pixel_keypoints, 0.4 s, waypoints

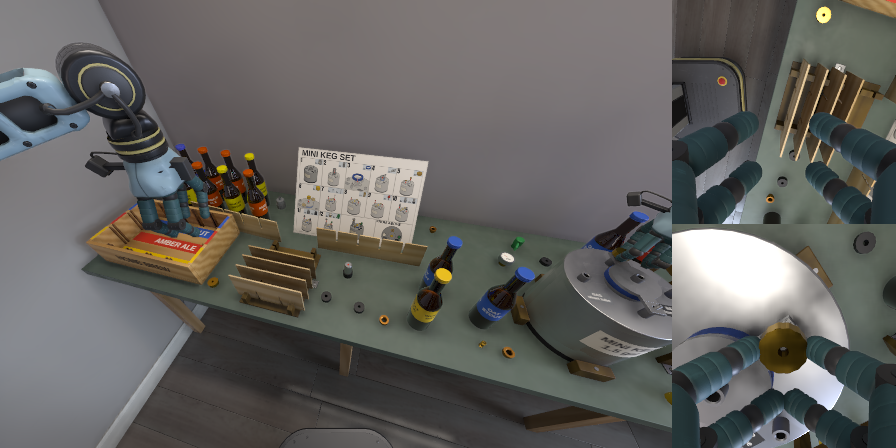R 647 72 512, 0 71 71, 77 -45 45, 23, tips 19 -20 131, 19 20 130, -19 7 126, -19 -7 126. L -263 -5 425, 0 70 71, 0 -71 70, 30, tips 18 23 131, 19 -23 131, -19 -23 131, -19 23 131. Base. Head 0 45. Camera 1369, 0 -70 -71

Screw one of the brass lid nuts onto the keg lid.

R847490495783548520798553471t500511497i500485495m500497499r500503499 L316405500360479505345511496t500500500i500500500m500500500r500501500 B500500500
